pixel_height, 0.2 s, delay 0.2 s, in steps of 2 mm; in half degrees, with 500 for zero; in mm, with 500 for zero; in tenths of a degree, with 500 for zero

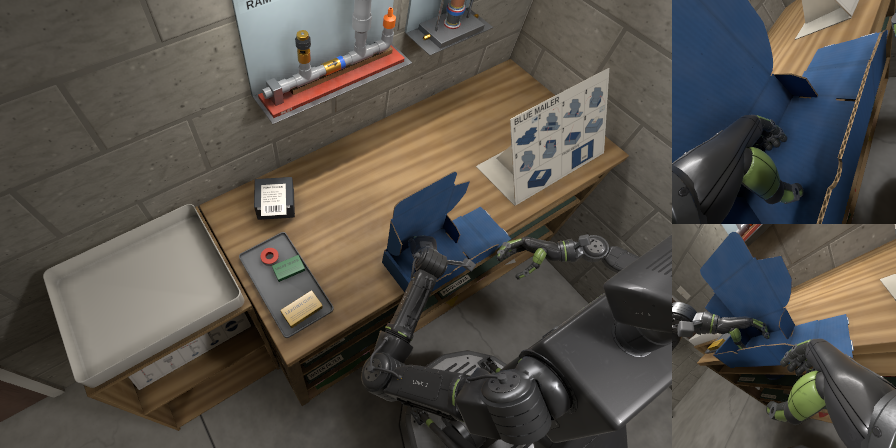R 508 1158 554, -75 41 -52, -55 5 83, 58, tips 15 10 124, 21 84 125, 4 83 125, -12 84 122, -28 86 109. L 268 1194 588, 1 100 1, -10 1 -100, 66, tips 14 -3 124, 21 -85 125, 4 -83 125, -12 -85 122, -27 -88 109. Base. Camera 1990, 0 86 51, 100 0 0

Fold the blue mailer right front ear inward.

R508263416500500500499i500500500m500500500r500500500l500500500 L421264387499500500485t501491501i500502500m500500501r499498500l500500500 B500500500
